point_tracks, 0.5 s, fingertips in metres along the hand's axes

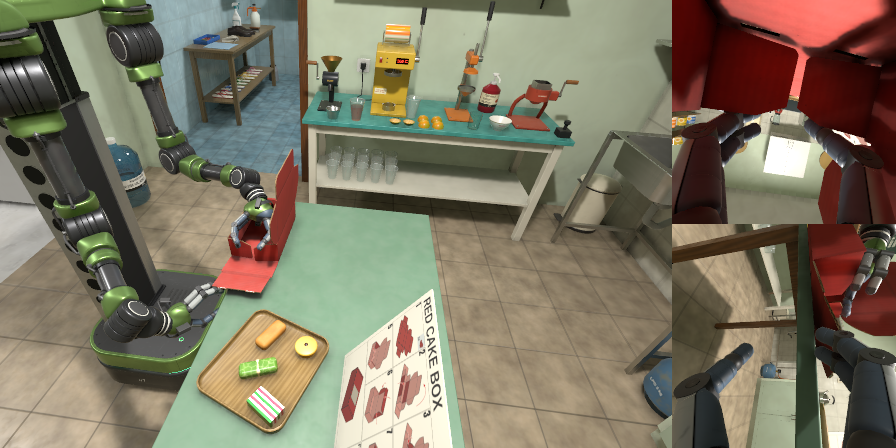R -337 217 989, 68 -29 68, 16 -84 -51, 68, tips 0 -43 145, 12 42 147, -12 42 146. L -252 57 1016, -13 85 -51, 99 17 4, 47, tips 0 31 145, 12 -32 147, -12 -33 146. Base. Camera 1534, 4 -79 -61
0: (174.4, 319.8, 0.908)
1: (216.5, 310.8, 1.012)
2: (215.9, 288.0, 0.967)
3 thumb: (0.000, -0.043, 0.145)
4 index: (0.012, 0.042, 0.147)
5 middle: (-0.012, 0.042, 0.146)
10: (258.3, 208.2, 1.077)
11: (259.9, 244.3, 1.017)
12: (237.0, 240.5, 1.015)
13 thumb: (0.000, 0.031, 0.145)
14 index: (0.012, -0.032, 0.147)
15 middle: (-0.012, -0.033, 0.146)
base: (0.000, 0.000, 0.000)

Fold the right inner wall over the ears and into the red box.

0: (193.9, 278.5, 0.899)
1: (234.0, 266.5, 1.002)
2: (230.4, 243.4, 0.948)
10: (258.8, 209.0, 1.081)
11: (261.9, 245.4, 1.022)
12: (236.1, 240.9, 1.019)
13 thumb: (0.000, 0.040, 0.146)
14 index: (0.012, -0.034, 0.147)
